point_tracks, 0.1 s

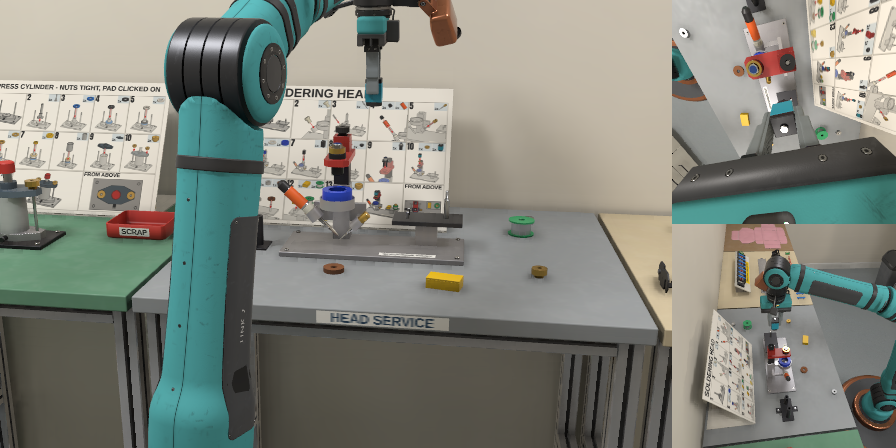R 66 -244 1424, 1 96 29, 13 -29 95, 29. Camera 468, 0 -96 -28
0: (372.5, 15.2, 1.389)
1: (371.3, 86.8, 1.401)
2: (373.5, 83.3, 1.447)

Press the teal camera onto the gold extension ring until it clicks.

0: (341.6, 21.3, 1.363)
1: (340.1, 93.8, 1.381)
2: (343.3, 90.8, 1.417)
